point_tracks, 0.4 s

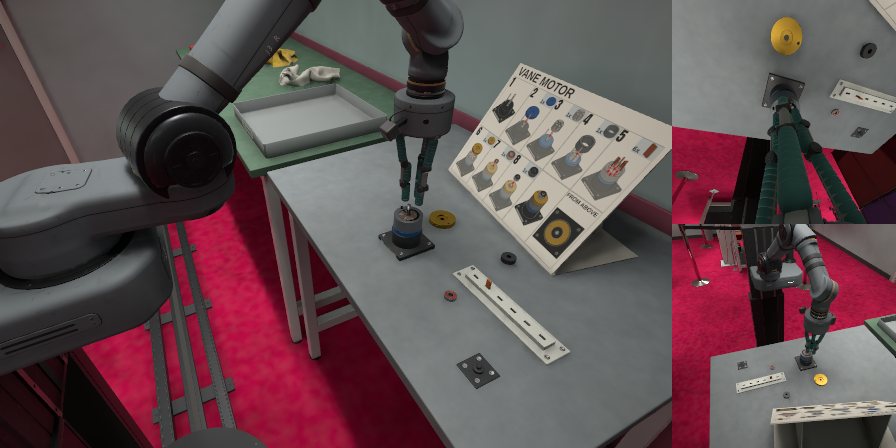R 155 -58 772, 2 82 57, 100 3 -9, 18. Base. Camera 535, -5 -80 -60
0: (419.5, 136.6, 0.703)
1: (403.7, 193.6, 0.774)
2: (423.1, 194.2, 0.770)
base: (0.000, 0.000, 0.000)

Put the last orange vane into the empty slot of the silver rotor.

0: (447.8, 140.0, 0.648)
1: (429.0, 202.5, 0.715)
2: (448.1, 199.5, 0.721)
